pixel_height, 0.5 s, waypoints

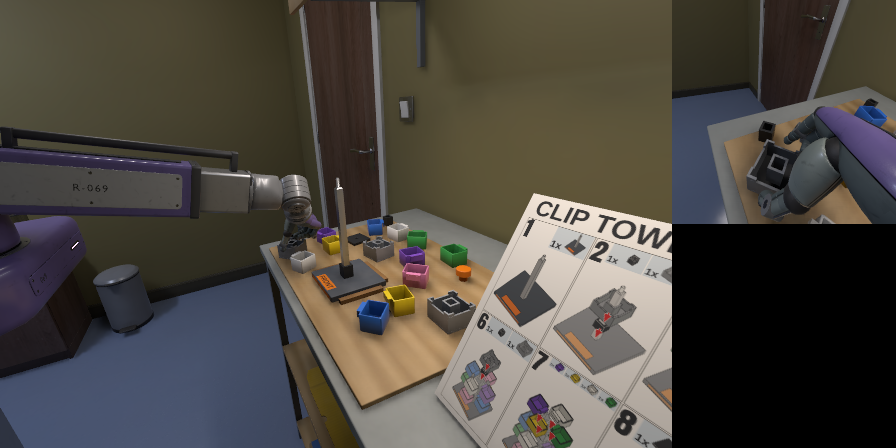R -153 343 840, -42 88 22, 45 0 89, 41, tips 15 6 122, 15 89 122, 6 36 87, -9 31 78, -18 32 70. Base. Camera 395, -3 34 94, 100 10 0

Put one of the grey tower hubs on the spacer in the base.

R292243042500500500476t500507500i500492501m500500500r500500499l500501500 B500500500
